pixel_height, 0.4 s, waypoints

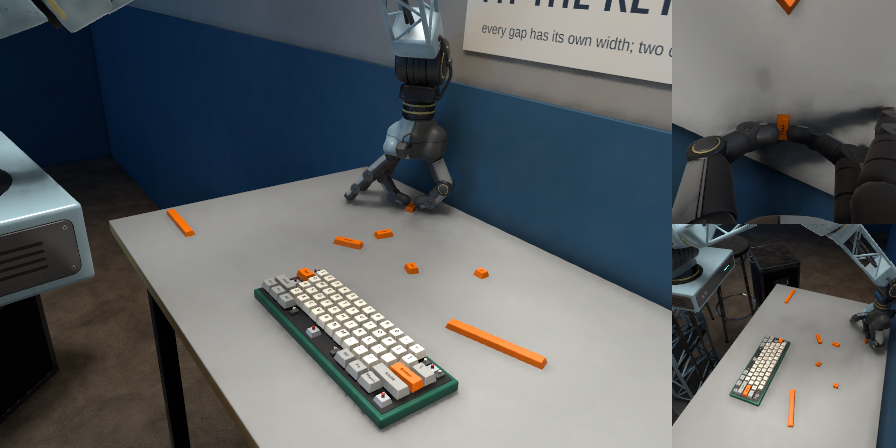R 154 427 1015, 0 100 0, -89 0 45, 7, tips 0 -18 158, 30 120 161, 0 13 160, -30 120 161. Camera 437, 0 42 91, 100 -1 0

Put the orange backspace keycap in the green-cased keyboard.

R411198030500495500493t500505498i500488509m500493497r500488508
